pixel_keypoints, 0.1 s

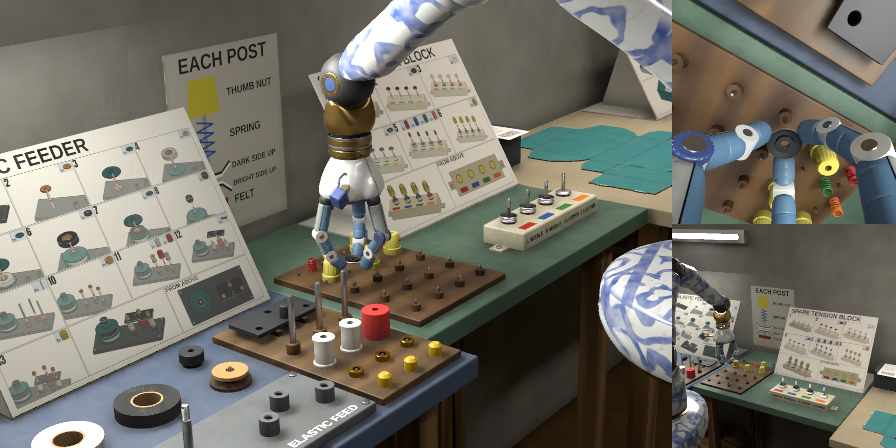R 26 46 1466, 4 95 32, -75 -18 63, 23, tips 0 -20 146, 18 10 147, -15 9 146. Base. Camera 582, -4 -95 -32

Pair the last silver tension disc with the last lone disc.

R524390502534515505519510499t500503499i494497498m506498498 B500500500
